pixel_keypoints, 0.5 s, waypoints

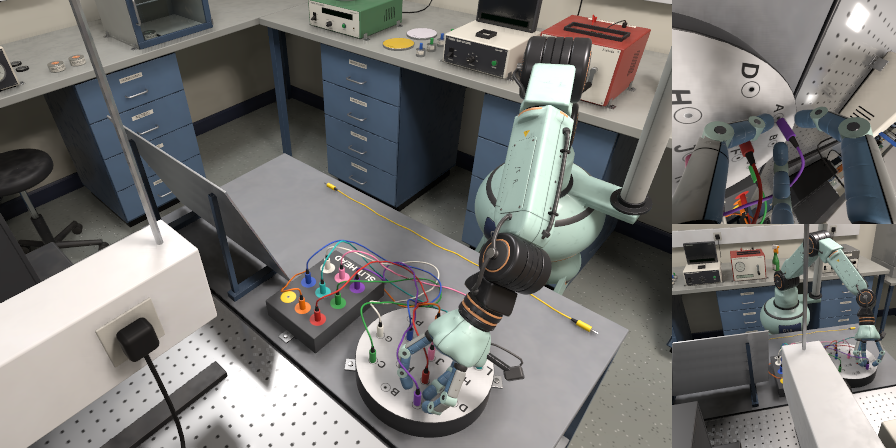R 134 265 770, -48 83 28, -70 -17 -69, 31, tips 0 -21 146, 23 8 143, -23 9 143. Base. Camera 766, -4 -78 -63

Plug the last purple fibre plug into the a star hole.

R617666484593748500569757499t500499500i500506504m500505504 B500500500
